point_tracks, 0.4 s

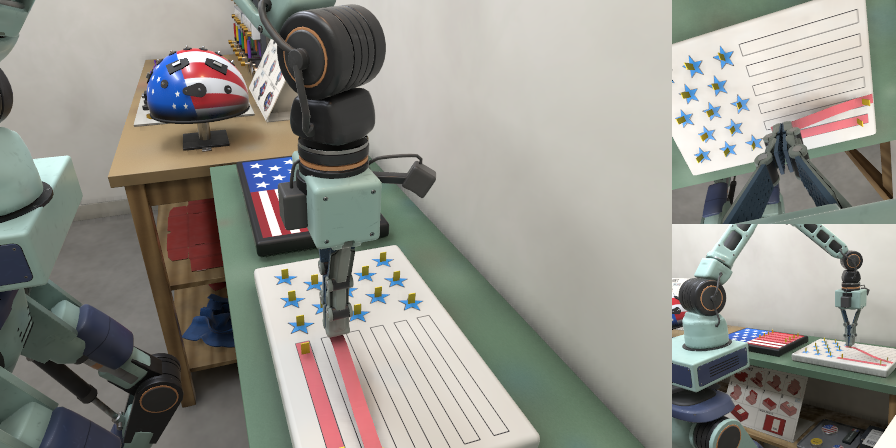R 0 103 520, 1 86 50, 29 48 -83, 0. Base. Camera 442, -1 -87 -50
0: (333.6, 222.1, 0.459)
1: (332.4, 310.3, 0.528)
2: (337.5, 321.9, 0.511)
base: (0.000, 0.000, 0.000)

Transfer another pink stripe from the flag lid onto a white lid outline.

0: (332.0, 230.0, 0.471)
1: (331.1, 315.0, 0.540)
2: (336.1, 326.5, 0.524)
